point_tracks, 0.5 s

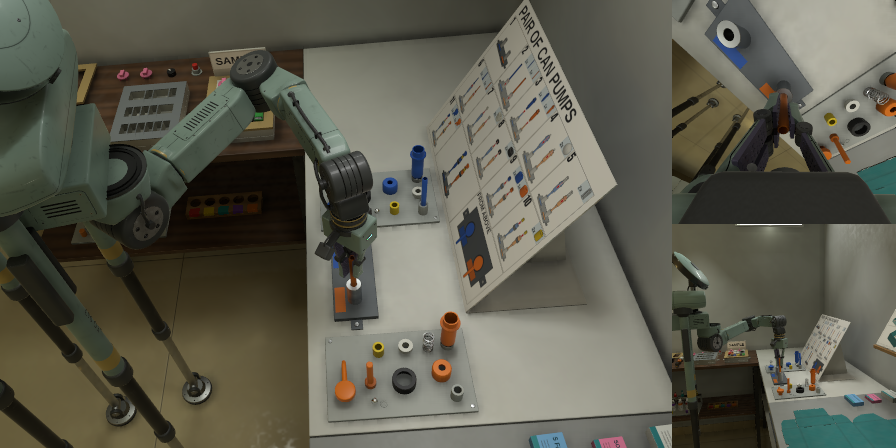R 32 82 1143, 7 64 76, 79 43 -43, 9. Base. Camera 1053, -7 -64 -77
0: (348.7, 225.8, 1.051)
1: (345.7, 262.4, 1.149)
2: (358.0, 269.4, 1.137)
base: (0.000, 0.000, 0.000)

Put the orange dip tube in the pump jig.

0: (349.7, 236.3, 1.074)
1: (346.9, 271.5, 1.171)
2: (358.4, 278.1, 1.159)
